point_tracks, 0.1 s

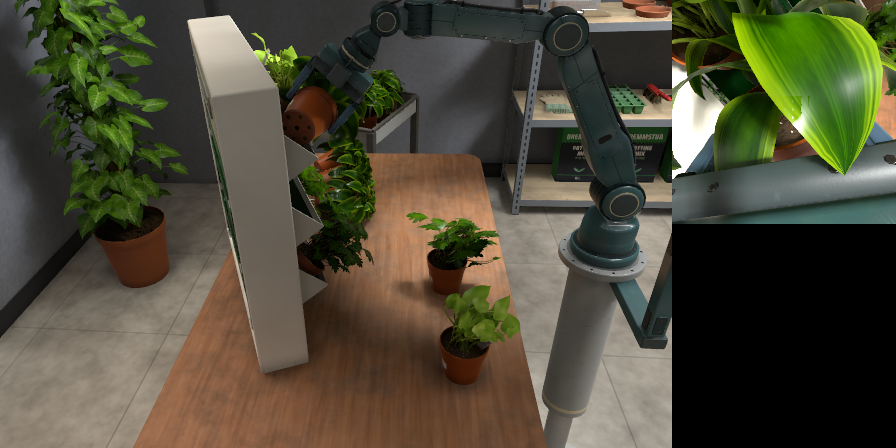R -45 -224 1071, -61 66 44, 76 64 10, 95. Camera 878, -5 -84 -53
0: (350.0, 61.4, 1.018)
1: (289.5, 90.1, 1.065)
2: (334.4, 128.7, 1.076)

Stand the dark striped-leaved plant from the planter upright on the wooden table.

0: (356.7, 57.7, 1.007)
1: (295.8, 87.0, 1.053)
2: (338.0, 125.1, 1.062)
